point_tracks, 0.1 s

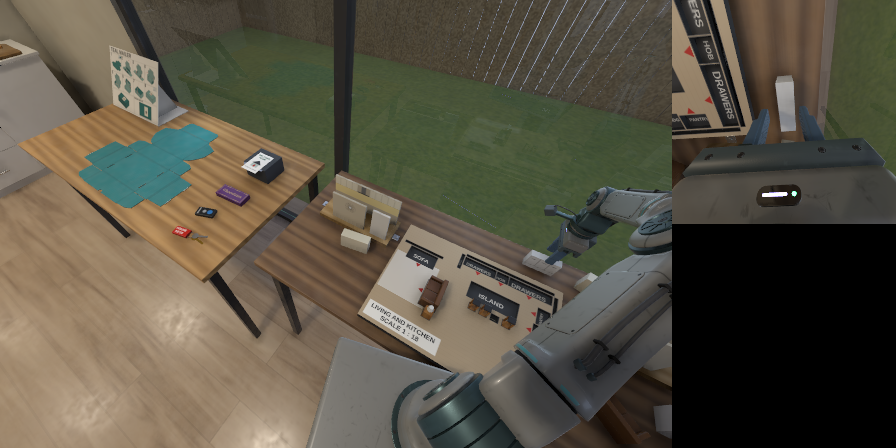R 660 93 816, -1 63 78, 53 -66 53, 43. Base. Camera 777, 0 -63 -78
0: (579.0, 229.6, 0.722)
1: (549.8, 261.0, 0.799)
2: (551.8, 246.2, 0.833)
base: (0.000, 0.000, 0.000)

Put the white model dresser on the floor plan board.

0: (579.0, 229.4, 0.724)
1: (550.0, 260.6, 0.801)
2: (552.1, 245.9, 0.834)
